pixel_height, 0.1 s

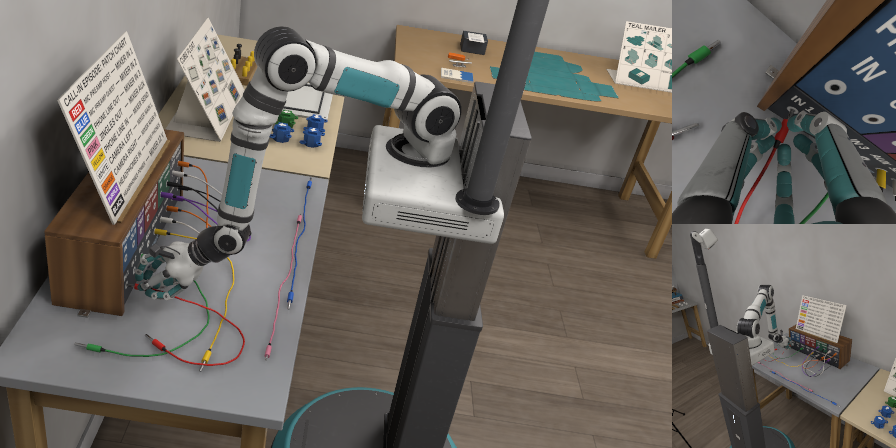R -287 1096 1337, -73 68 6, 29 23 93, 24, tips 0 -19 147, 20 -7 147, 12 16 147, -12 17 147, -19 -7 147. Camera 1169, 7 55 83, 99 -13 0

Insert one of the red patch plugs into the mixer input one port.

R148282071500499501486t500506500i495502500m497495500r503495500l506503500
